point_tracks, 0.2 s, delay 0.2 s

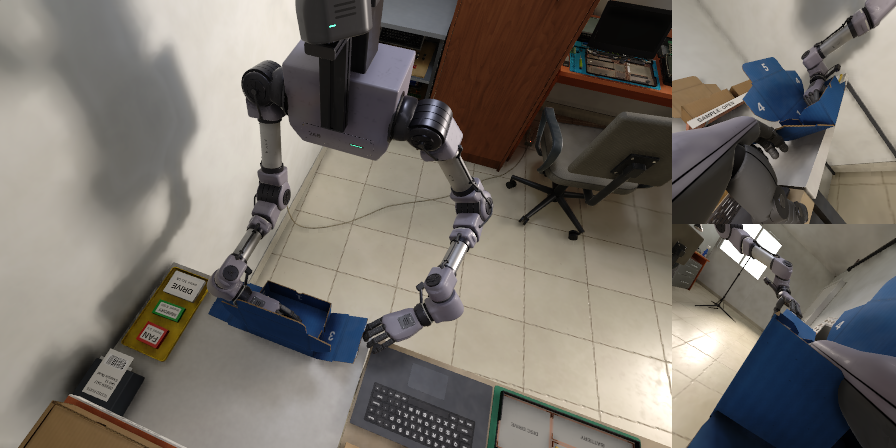R -171 299 1134, 35 65 67, 83 10 -54, 0, tips 33 79 94, 26 110 121, 5 40 64, -11 37 59, -27 36 54. L 123 321 1059, -45 60 66, 84 2 55, 69, tips 16 -6 124, 25 -91 126, 5 -91 125, -15 -92 122, -37 -91 108. Base. Camera 1921, 1 -54 -84
0: (261.9, 298.2, 1.054)
1: (278.2, 317.1, 1.139)
2: (283.0, 318.6, 1.129)
3: (0.033, 0.079, 0.094)
4: (0.026, 0.110, 0.121)
5: (0.005, 0.040, 0.064)
6: (-0.011, 0.037, 0.059)
7: (-0.027, 0.036, 0.054)
10: (399.9, 314.2, 0.979)
11: (388.4, 329.9, 1.083)
12: (364.8, 334.3, 1.034)
13: (0.016, -0.006, 0.124)
14: (0.025, -0.091, 0.126)
15: (0.005, -0.091, 0.125)
16: (-0.015, -0.092, 0.122)
17: (-0.037, -0.091, 0.108)
base: (0.000, 0.000, 0.000)

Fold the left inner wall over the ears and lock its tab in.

0: (262.7, 298.1, 1.067)
1: (279.4, 316.5, 1.152)
2: (284.1, 318.0, 1.141)
3: (0.033, 0.072, 0.101)
4: (0.026, 0.106, 0.123)
7: (-0.027, 0.037, 0.054)
10: (389.1, 313.3, 0.957)
11: (372.9, 328.5, 1.056)
12: (353.4, 327.8, 1.020)
13: (0.015, -0.015, 0.124)
14: (0.024, -0.080, 0.126)
15: (0.005, -0.079, 0.125)
16: (-0.014, -0.080, 0.122)
17: (-0.035, -0.080, 0.109)
